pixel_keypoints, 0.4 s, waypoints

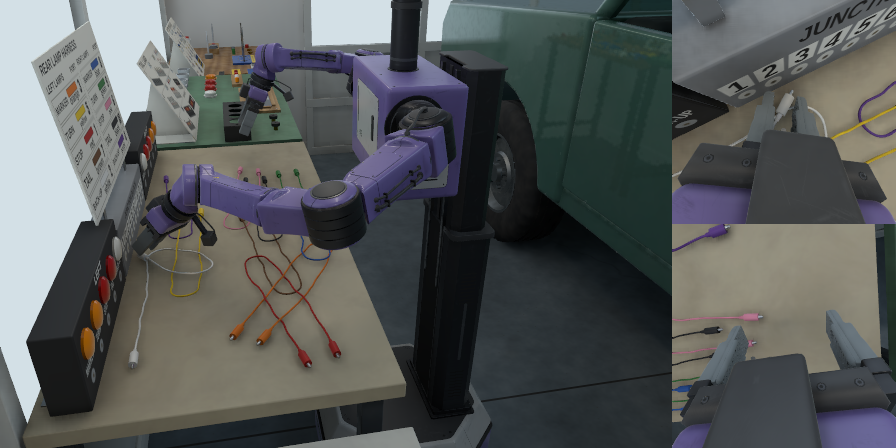R -269 -290 1654, -41 84 35, -18 -45 87, 94. L -401 43 1185, -66 57 49, 40 -30 87, 24. Base. Camera 626, 0 -89 -46

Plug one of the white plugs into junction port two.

L339491506317534506303544506 B500500500
